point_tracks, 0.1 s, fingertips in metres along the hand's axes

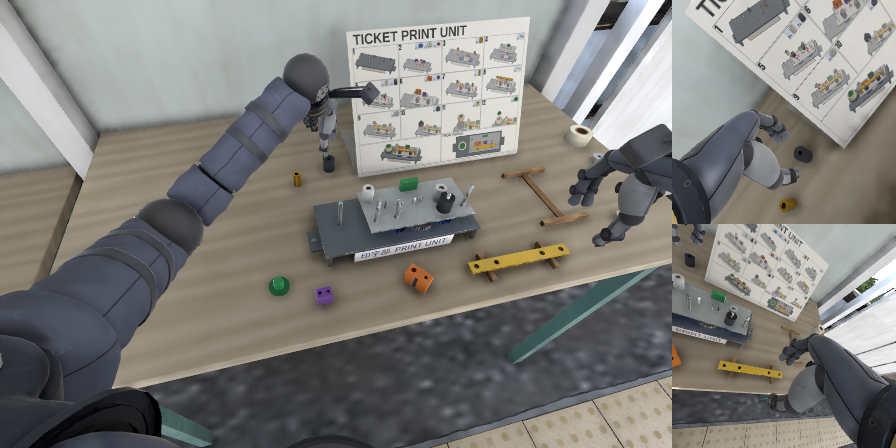R 340 -10 433, 0 63 77, 14 -77 63, 54, tips 15 12 124, 24 81 125, 6 81 125, -10 40 66, -21 39 59. L -20 -181 726, -1 64 77, -12 76 -63, 47, tips 14 -16 125, 23 -77 125, 6 -78 125, -10 -40 66, -21 -39 59. Base. Head 18 50. Camera 1379, 1 -63 -77
0: (661.6, 140.7, 0.340)
1: (601.6, 237.8, 0.409)
2: (581.7, 195.8, 0.456)
3 thumb: (0.015, 0.012, 0.124)
4 index: (0.024, 0.081, 0.125)
5 middle: (0.006, 0.081, 0.125)
6 ring: (-0.010, 0.040, 0.066)
7 little: (-0.021, 0.039, 0.059)
10: (325.0, 90.5, 0.633)
11: (323.7, 151.0, 0.705)
12: (327.8, 132.9, 0.747)
13 thumb: (0.014, -0.016, 0.125)
14 index: (0.023, -0.077, 0.125)
15 middle: (0.006, -0.078, 0.125)
16 ring: (-0.010, -0.040, 0.066)
17 little: (-0.021, -0.039, 0.059)
base: (0.000, 0.000, 0.000)
head: (0.313, 0.873)

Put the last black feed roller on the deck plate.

0: (661.5, 140.4, 0.340)
1: (601.6, 237.6, 0.409)
2: (581.6, 195.8, 0.455)
6 ring: (-0.010, 0.040, 0.065)
7 little: (-0.021, 0.039, 0.060)
10: (325.6, 101.4, 0.655)
11: (324.3, 158.8, 0.727)
12: (328.0, 140.6, 0.769)
13 thumb: (0.015, -0.016, 0.125)
